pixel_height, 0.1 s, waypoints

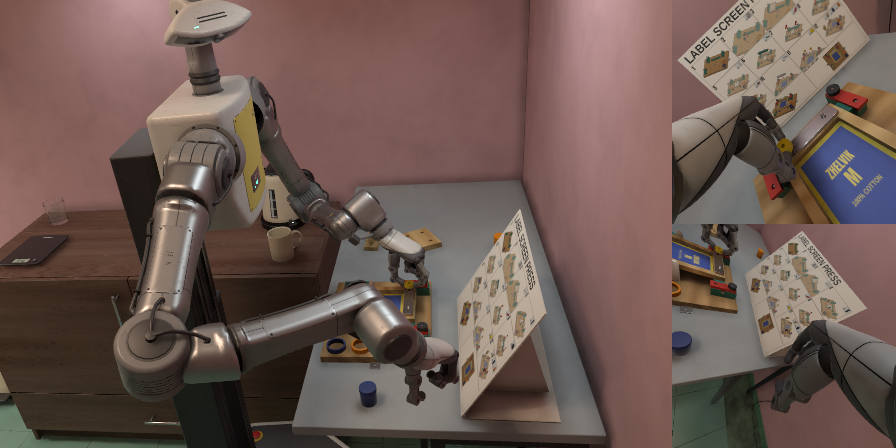R 89 770 815, 0 100 0, 76 0 65, 17, tips 16 27 122, 17 75 123, 7 47 80, -11 43 71. L 98 838 1270, 3 100 -2, -92 3 40, 9, tips 17 -34 122, 18 -70 123, 7 -49 67, -11 -46 60. Base. Camera 922, -5 45 89, 99 11 0

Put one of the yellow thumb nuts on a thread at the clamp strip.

R429391151500498500500t501501500i500500500m500500500r500500500 L408286077500500500491t500494498i501508497m500500500r500501501 B500500500
